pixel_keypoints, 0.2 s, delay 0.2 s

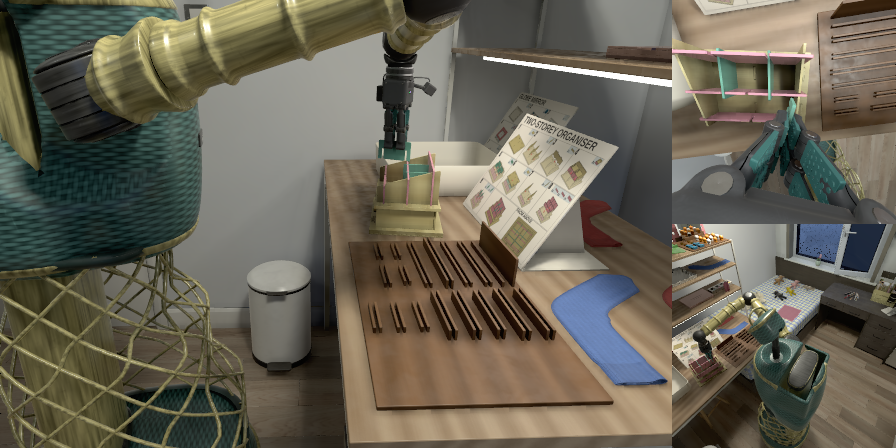R 144 -199 1159, -1 93 36, -38 33 -87, 3. Base. Camera 460, 1 -93 -37

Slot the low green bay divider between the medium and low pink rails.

R564296542561368538561369543 B500500500
